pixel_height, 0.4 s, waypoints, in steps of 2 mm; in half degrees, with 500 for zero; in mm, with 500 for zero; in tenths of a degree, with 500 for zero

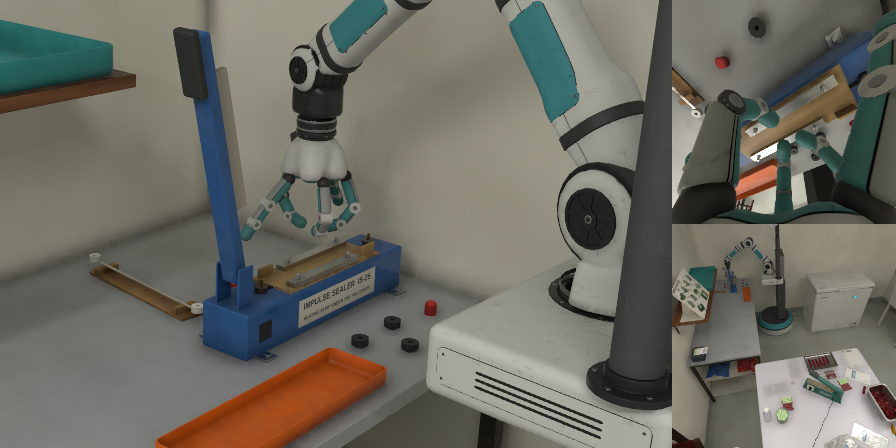R -8 579 1610, 0 100 0, 80 0 -60, 28, tips 0 -22 133, 113 -36 129, 13 18 132, -13 18 132, -113 -36 129. Base. Camera 1498, 2 33 94, 100 -5 0

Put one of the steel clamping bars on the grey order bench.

R311251442500500500501t500500501i501500500m500499500r500500499l500500500 B500500500
